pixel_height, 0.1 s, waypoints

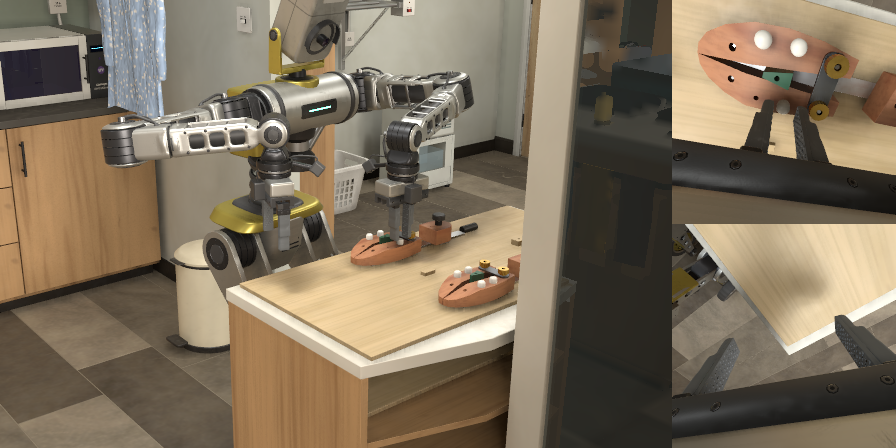R -116 603 1660, 0 100 0, 32 0 -95, 106. L 140 643 1780, 0 100 0, 78 0 62, 24. Base. Camera 712, 0 33 94, 100 -1 0

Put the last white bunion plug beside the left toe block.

R275233109500500499500 L421213103500499500500 B500500500
